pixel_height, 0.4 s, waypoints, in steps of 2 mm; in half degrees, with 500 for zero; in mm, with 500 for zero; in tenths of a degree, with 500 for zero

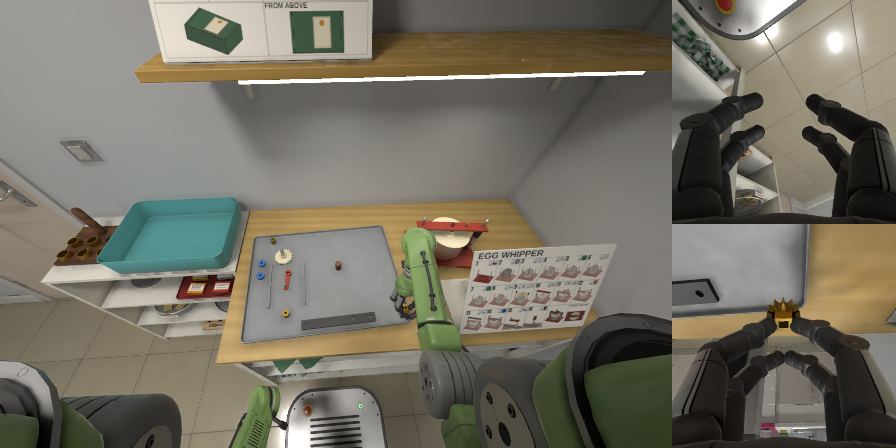R 223 734 256, 3 93 -37, 100 0 6, 12, tips 19 -14 147, 18 14 147, -18 7 144, -18 -7 144. L -261 1074 5, -23 97 -11, -45 -21 -87, 40, tips 18 28 147, 18 -28 147, -18 -28 147, -18 28 147. Base. Camera 1679, 0 77 64, 100 0 0

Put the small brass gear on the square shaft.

R426277504518462498488t500507497i500490496m500498499r500502499 L261415303500500500499i500500500m500500500r500501500 B500500500
